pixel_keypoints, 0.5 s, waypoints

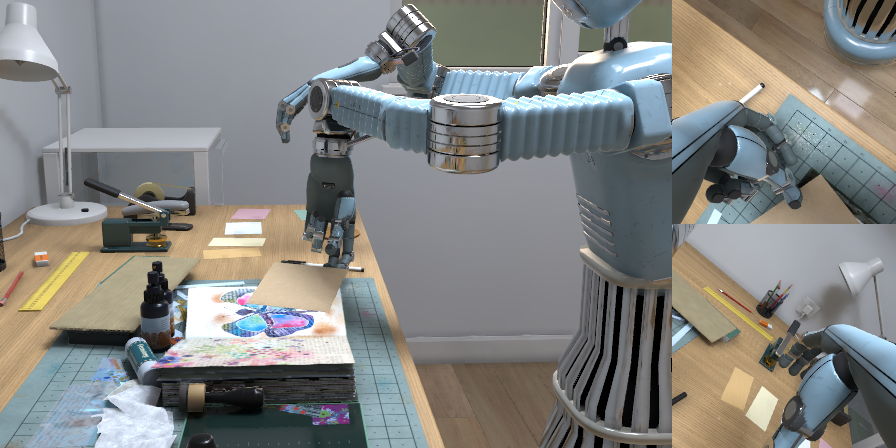R -25 -163 1427, 0 97 24, -100 1 -5, 108, tips 16 23 126, 25 155 127, 7 155 127, -11 156 122, -28 156 103. L -5 51 1234, -18 76 -63, -8 -65 -76, 30, tips 16 -66 127, 26 -112 127, 7 -112 127, -9 -63 71, -21 -61 63. Camera 406, 0 -97 -24

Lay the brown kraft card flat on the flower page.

R485265500 L508465495493537498496561492t500495500i500505500m500505500r500500500l500500500
